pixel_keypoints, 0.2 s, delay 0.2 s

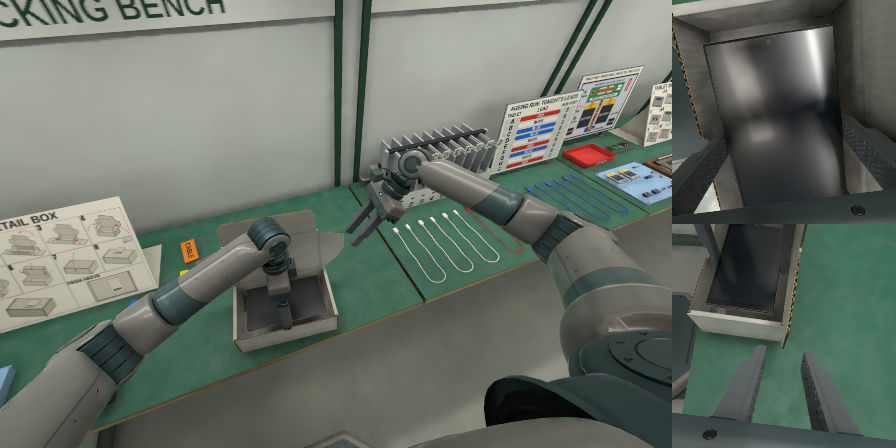R 47 33 775, -55 68 48, -25 -69 68, 39. L -142 211 759, -1 70 72, -25 -69 67, 124. Base. Camera 773, 0 -69 -72

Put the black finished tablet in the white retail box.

R542471500519527500513505500 L445592556448598539453655562 B500500500
